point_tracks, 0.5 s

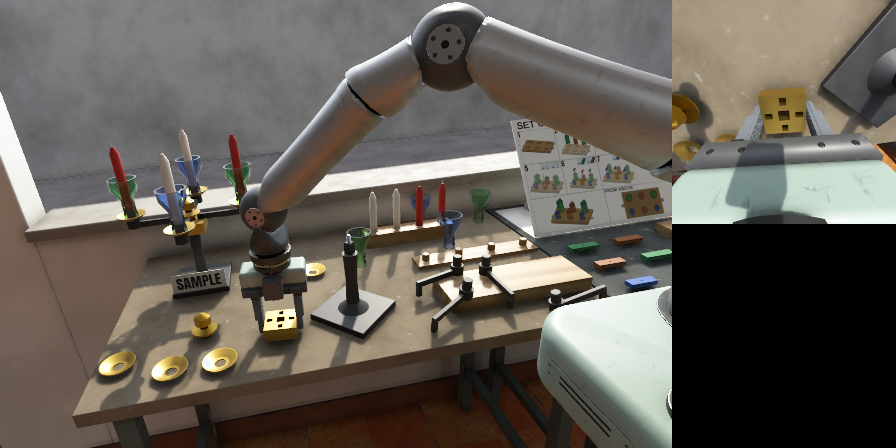R -100 180 780, 7 92 40, 99 -10 3, 57. Base. Camera 488, -7 -91 -40
0: (271.4, 264.2, 0.732)
1: (259.0, 324.1, 0.778)
2: (301.3, 319.6, 0.781)
base: (0.000, 0.000, 0.000)

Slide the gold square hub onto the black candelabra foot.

0: (282.6, 205.7, 0.699)
1: (273.1, 268.4, 0.755)
2: (310.2, 269.1, 0.743)
